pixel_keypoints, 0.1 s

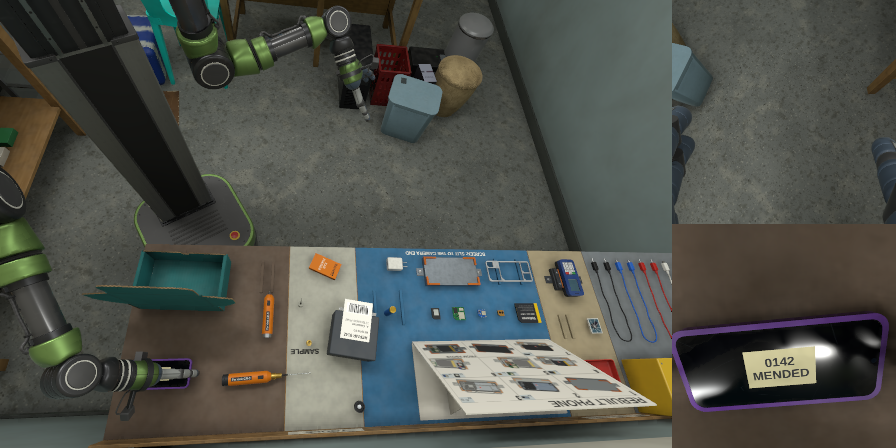R -440 371 818, -12 40 91, -99 -3 -12, 126, tips 0 -89 137, 12 87 138, -12 87 138. L 100 -405 1053, 48 28 83, -7 96 -29, 126, tips 0 75 145, 12 -74 147, -12 -74 147. Base. Camera 958, 12 -40 -91

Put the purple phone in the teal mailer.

R302723503353721502291723502t500500500i500500500m500500500 L514271500529338500531280500 B500500500
